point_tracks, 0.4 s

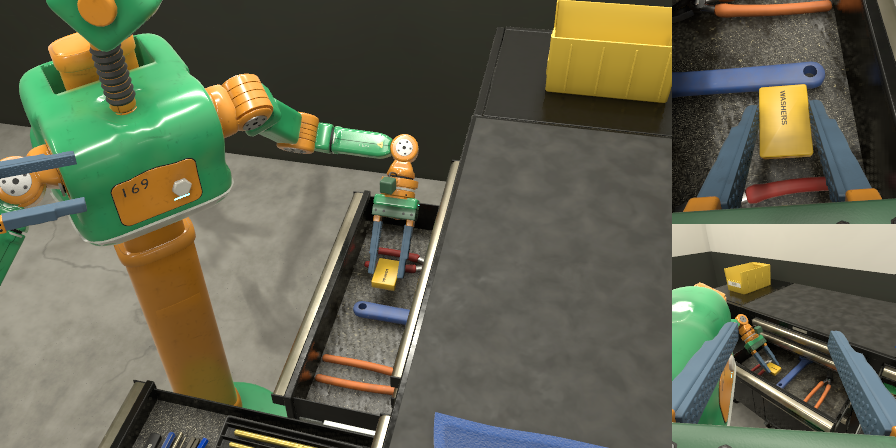R -344 -55 993, 93 -22 29, 36 70 -62, 80. L 95 86 1430, -15 99 -1, -96 -14 23, 43. Camera 1114, -7 -72 -69
0: (-28.8, 200.2, 0.958)
1: (64.8, 156.0, 1.024)
2: (75.8, 207.5, 0.962)
10: (395.2, 205.4, 1.432)
11: (369.3, 266.2, 1.438)
12: (402.4, 271.4, 1.423)

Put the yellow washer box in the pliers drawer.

0: (-28.8, 200.3, 0.958)
1: (64.8, 156.1, 1.024)
2: (75.8, 207.6, 0.962)
10: (395.3, 221.0, 1.460)
11: (372.8, 281.0, 1.467)
12: (400.2, 285.4, 1.454)
